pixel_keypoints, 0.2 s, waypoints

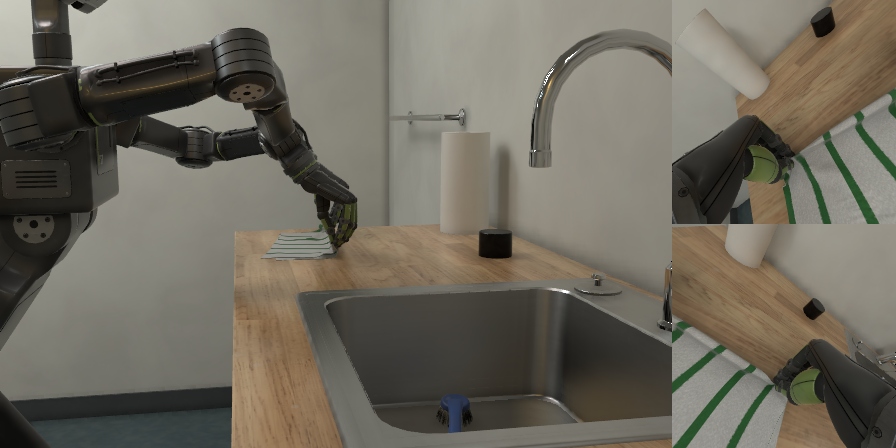R 1 29 1350, 1 99 15, 100 -2 3, 0, tips 14 43 124, 22 50 126, 4 50 126, -13 47 122, -27 49 110. L -10 -6 1576, 0 99 14, -100 1 -4, 0, tips 15 -40 124, 22 -51 126, 5 -48 125, -12 -47 122, -28 -49 109. Camera 1174, -1 -99 -15

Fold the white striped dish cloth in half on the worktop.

R507435500502527501512526501t508541474i497475487m501486492l500501500 L501421500497500501506500501t507458474i496527486m500511493r500499500l500500500
